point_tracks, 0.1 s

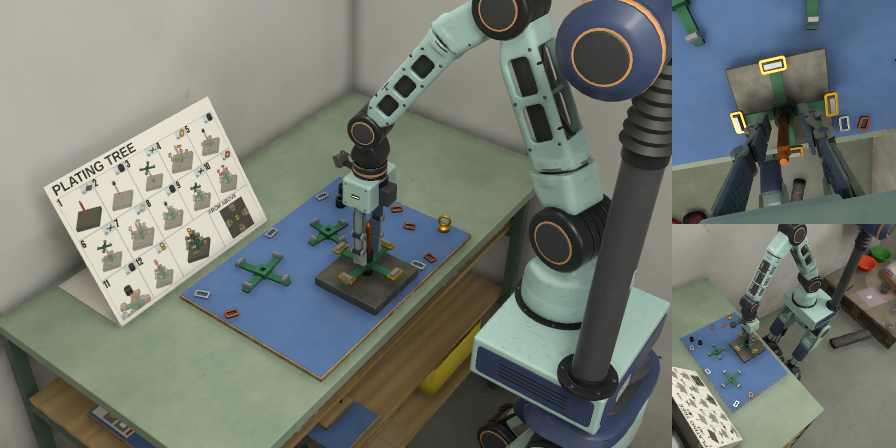R 62 47 1665, 0 79 61, 56 -51 65, 40. Base. Camera 1156, 0 -79 -61
0: (368.0, 197.4, 1.592)
1: (358.3, 255.1, 1.646)
2: (374.7, 239.1, 1.685)
base: (0.000, 0.000, 0.000)

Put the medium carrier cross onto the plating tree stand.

0: (368.1, 192.2, 1.584)
1: (358.4, 250.4, 1.638)
2: (374.8, 234.3, 1.677)
